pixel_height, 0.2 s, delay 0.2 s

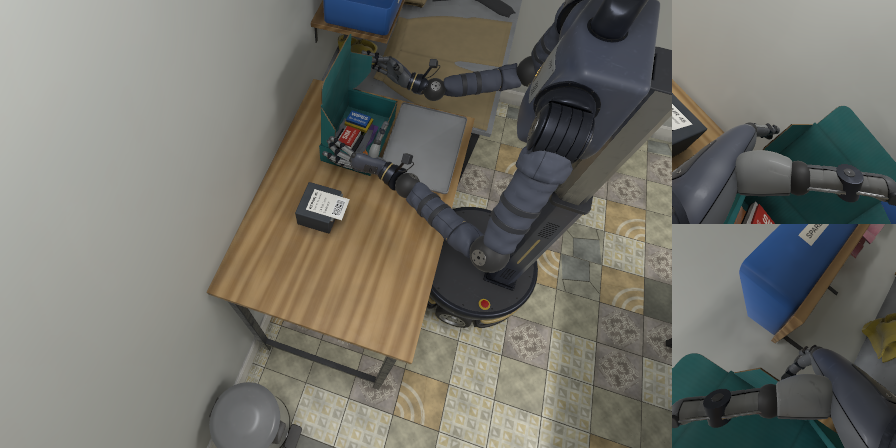R 99 1041 1111, -96 -9 -26, -25 -6 97, 96, tips 102 -19 77, 16 77 125, 4 139 114, -16 134 108, -35 118 92. L 43 1039 839, -27 -2 96, 96 11 27, 96, tips 101 19 77, 23 -122 117, 4 -125 121, -18 -145 97, -38 -123 85. Base. Camera 1217, -1 89 46, 100 1 0

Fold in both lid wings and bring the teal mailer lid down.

R370070176500500500499t500500500i500500500r500500500l500500500 L354134177500500500500t500499501i500500500m500500500r500500500l500500500 B500500500
